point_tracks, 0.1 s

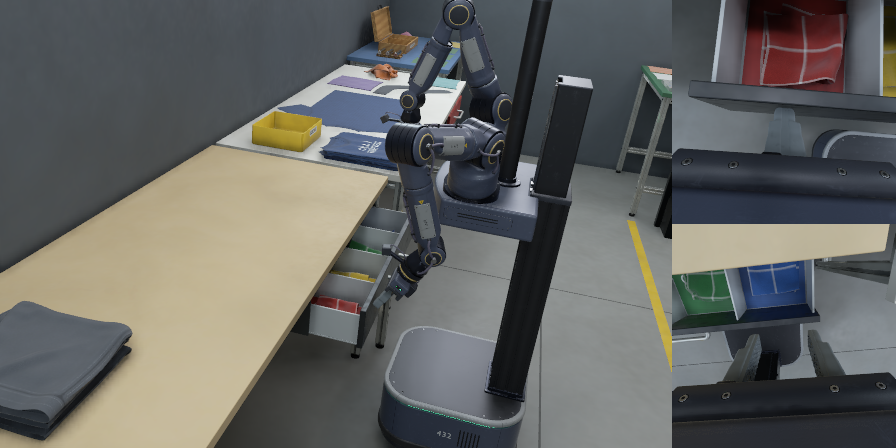R 232 -205 2203, -8 90 42, 30 -38 88, 51. L 116 214 1762, -58 66 48, 29 -38 88, 0. Base. Camera 1633, 8 -90 -42
0: (407.6, 129.0, 2.153)
1: (401.0, 166.1, 2.172)
2: (405.3, 159.9, 2.234)
10: (405.4, 274.1, 1.705)
11: (378.5, 299.8, 1.771)
12: (376.8, 303.4, 1.753)
base: (0.000, 0.000, 0.000)

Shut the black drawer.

10: (399.5, 273.6, 1.710)
11: (371.1, 297.7, 1.776)
12: (369.4, 301.3, 1.758)
